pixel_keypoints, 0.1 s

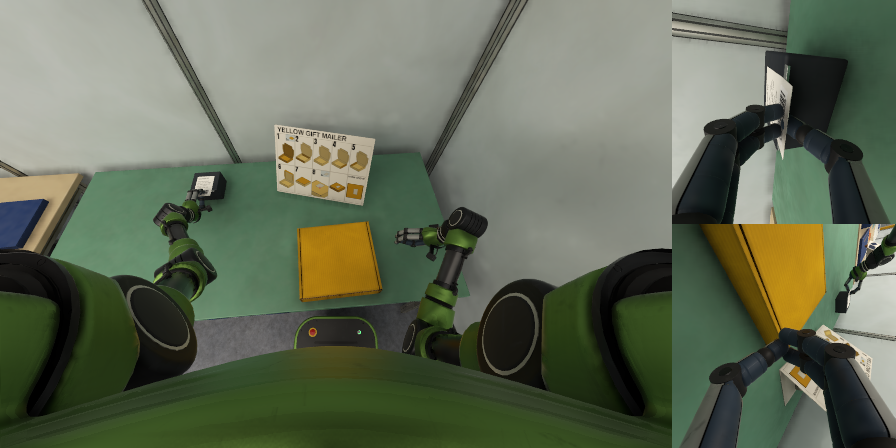R 229 57 808, -80 11 59, -56 -49 -67, 0, tips 0 -4 144, 12 4 146, -12 5 146. L -597 -131 991, -9 -69 71, 3 71 70, 0, tips 0 6 143, 12 -9 145, -12 -8 145. Base. Head 0 62. Camera 893, 0 -47 -88

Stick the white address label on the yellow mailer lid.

R597518500563524500561520500t500500499i500499500m500500500 L354484491365460492363455492t500493496i500509496m500510496 B500500500
